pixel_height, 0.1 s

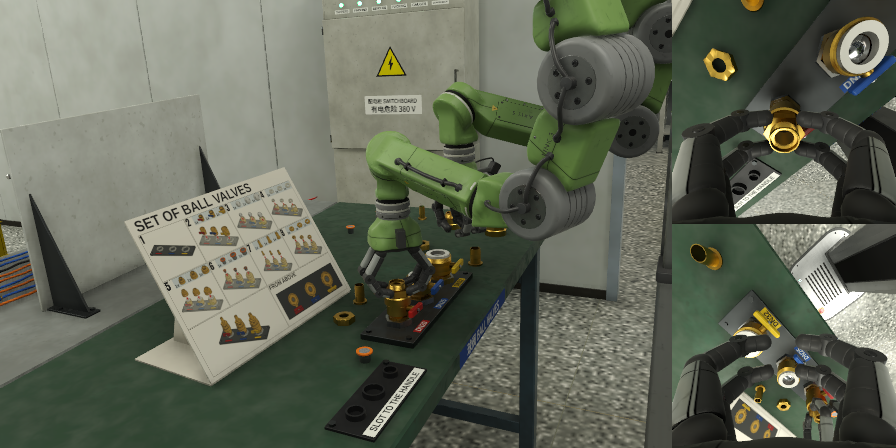R 221 402 1197, 0 100 0, 39 0 -92, 23, tips 19 -20 131, 18 19 131, -18 19 131, -18 -19 130. L 77 461 1057, 0 100 0, 98 0 19, 22, tips 19 19 130, 18 -19 130, -18 -18 131, -18 19 131. Base. Camera 532, -2 29 96, 100 8 0

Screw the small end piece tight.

R460233130500500500501t500501500i500500500m500501500r500500500 L396292071500498500485t500496498i500506497m500506498r500494497 B500500500
